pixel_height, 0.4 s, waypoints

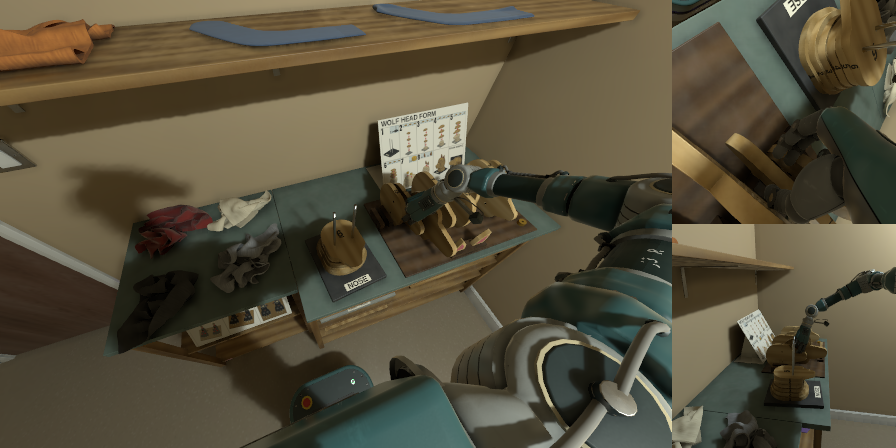R 276 599 479, 18 85 49, -87 38 -32, 28, tips 15 26 124, 23 68 125, 7 69 125, -10 40 66, -22 39 59. Base. Head -20 53. Camera 719, 0 80 60, 100 0 0

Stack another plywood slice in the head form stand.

R415218102500500500490t500505500i500495500m500494500r500500500l500500500 B500500500 E500500
